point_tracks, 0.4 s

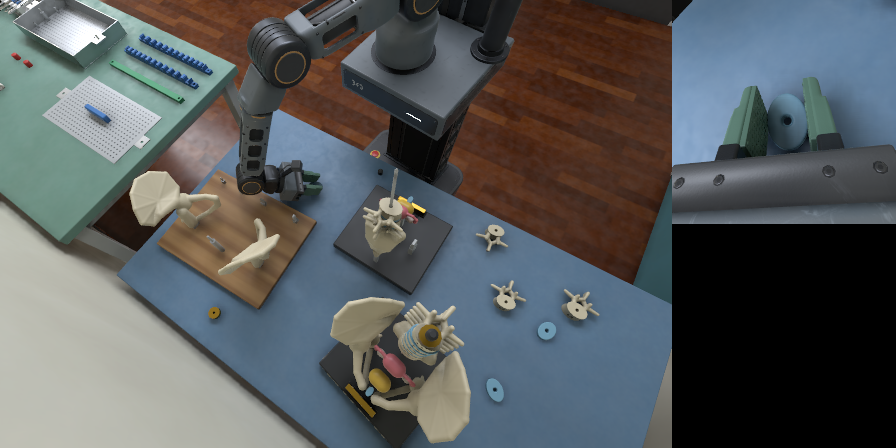R -60 -116 984, 89 4 46, 18 89 -41, 32. Base. Camera 868, -7 -40 -91
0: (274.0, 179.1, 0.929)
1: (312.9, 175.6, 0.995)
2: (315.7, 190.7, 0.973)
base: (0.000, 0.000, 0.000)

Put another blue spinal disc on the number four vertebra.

0: (272.4, 175.6, 0.913)
1: (312.8, 176.9, 0.972)
2: (313.9, 182.8, 0.964)
